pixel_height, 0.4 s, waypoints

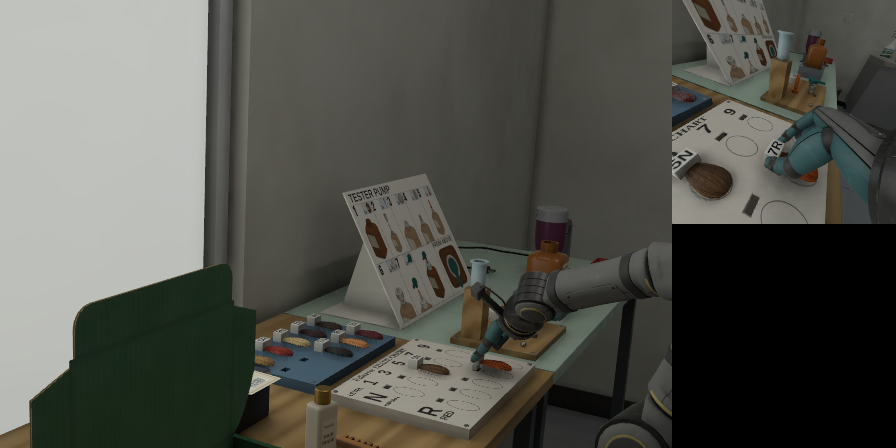R 274 492 1413, -49 82 28, 49 -1 87, 13, tips 14 20 104, 13 54 106, 6 37 52. Base. Camera 521, 1 19 98, 100 -5 0

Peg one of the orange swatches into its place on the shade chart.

R479359017500500501487t501511497i501489497m500500500 B500500500
